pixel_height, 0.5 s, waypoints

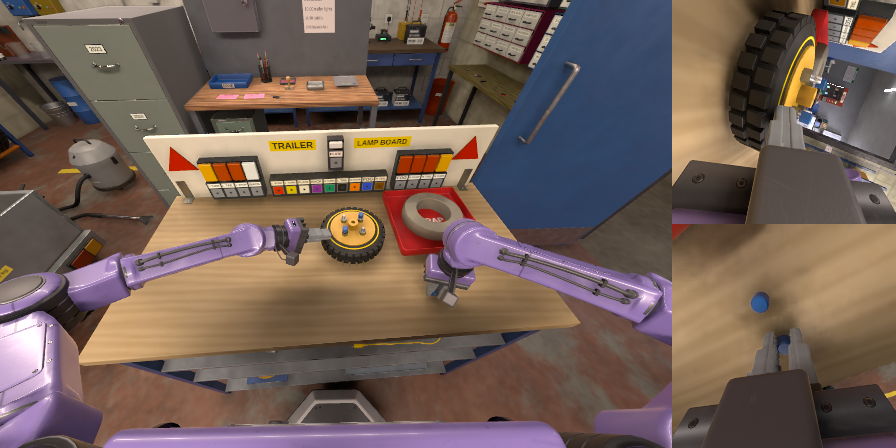R 256 550 262, 0 100 0, 97 0 -24, 15. L -31 503 413, 85 36 39, 33 -93 15, 0. Base. Head -1 48. Camera 570, 0 74 67, 100 0 0

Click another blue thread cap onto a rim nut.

R431258125499486500485 L325234061499500501501 B500500500
